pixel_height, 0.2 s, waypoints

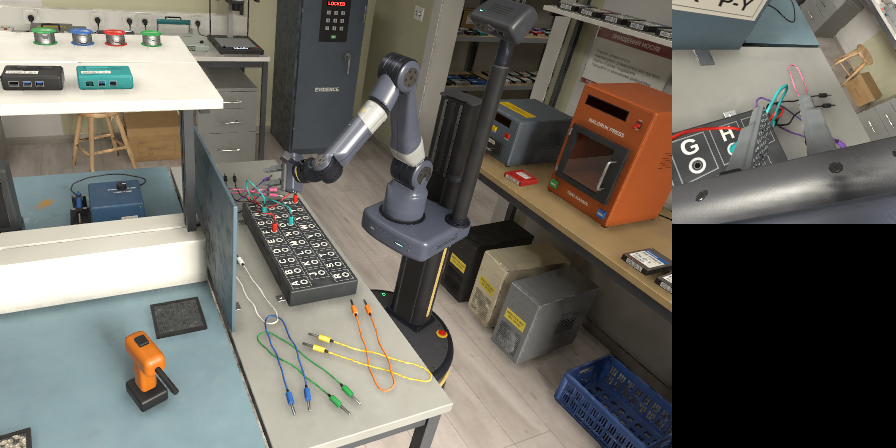R -125 730 1435, -78 44 45, -6 -76 65, 29. Base. Camera 924, 6 52 85, 99 -12 0

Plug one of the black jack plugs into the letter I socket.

R259173194516499491500
